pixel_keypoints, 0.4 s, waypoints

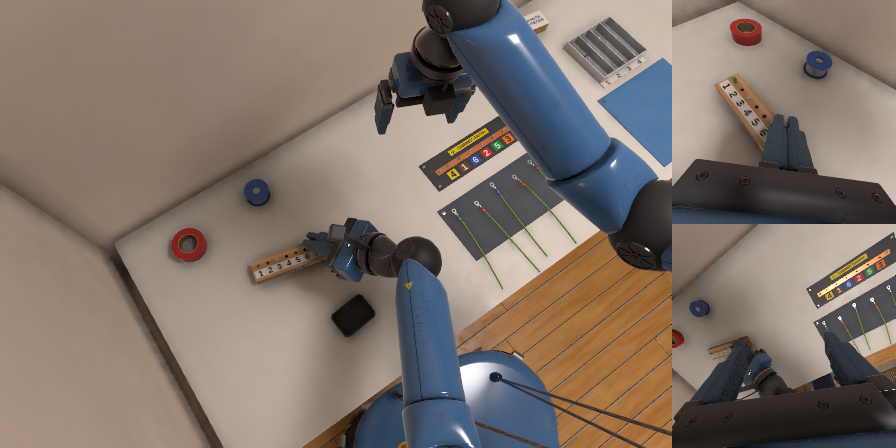R 116 -156 702, -5 32 95, 98 -18 11, 94. L -40 33 878, -72 -10 69, 44 -84 33, 5. Camera 876, 0 -35 -94

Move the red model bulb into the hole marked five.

R598261500 L527538488480513491473534488
